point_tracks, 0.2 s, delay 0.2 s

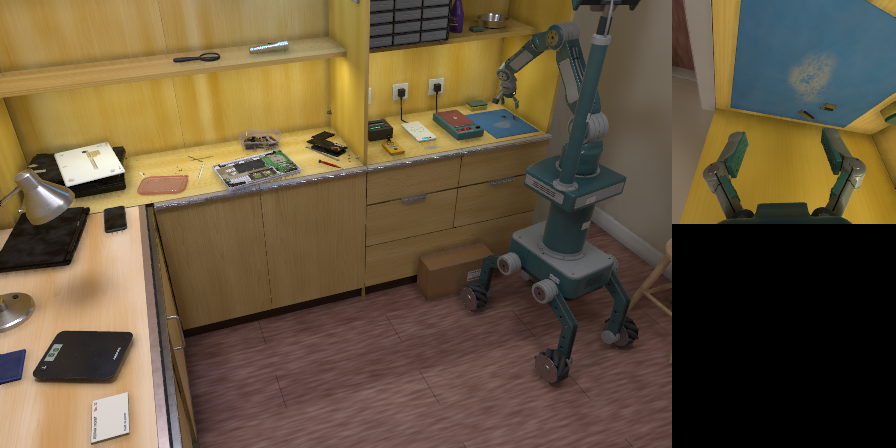R 820 -560 2622, 30 60 74, -67 -42 61, 64. Base. Camera 1141, -2 -83 -56
0: (507.0, 84.4, 2.533)
1: (516.6, 106.9, 2.597)
2: (501.2, 101.9, 2.648)
base: (0.000, 0.000, 0.000)

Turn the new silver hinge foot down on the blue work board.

0: (507.1, 85.4, 2.600)
1: (516.6, 109.2, 2.648)
2: (505.1, 102.9, 2.710)
